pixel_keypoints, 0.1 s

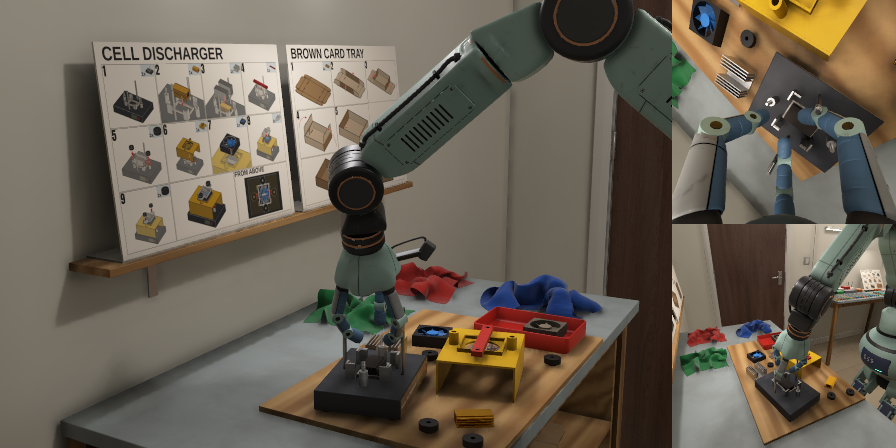R 58 155 1213, 13 85 51, -28 53 -80, 38, tips 0 -27 147, 23 14 147, -23 14 147. Base. Camera 495, -1 -98 -20

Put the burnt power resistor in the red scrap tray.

R530558501544638502533678499t500500501i500500500m500500500 B500500500
